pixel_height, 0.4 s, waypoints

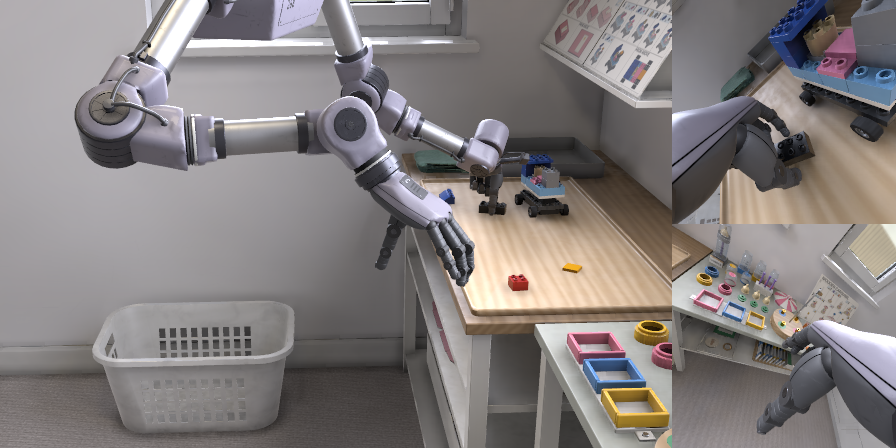R 115 477 1154, 0 100 0, 95 0 -31, 96, tips 15 -12 123, 26 105 124, 5 106 125, -16 106 122, -40 102 103. L 375 709 2101, 0 100 0, -13 0 -99, 31, tips 15 -15 124, 23 -78 125, 5 -43 73, -11 -40 65, -27 -37 59. Base. Camera 732, 0 34 94, 100 1 0

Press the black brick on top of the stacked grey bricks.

R422265254t500500500 L491187067500500500501t500500500i500500500m500500500r500499500l500500500
